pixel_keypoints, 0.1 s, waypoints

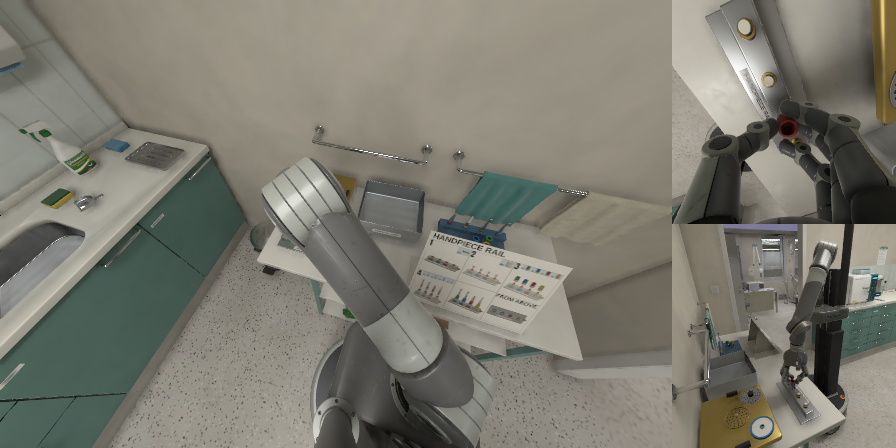R -94 57 951, 6 51 86, 67 -66 34, 23, tips 0 -19 175, 30 3 173, 0 28 180, -30 4 173. Base. Camera 904, 0 -57 -82

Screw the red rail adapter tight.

R472497501472525499481513503t500497499i500504500m500503499r500504500 B500500500
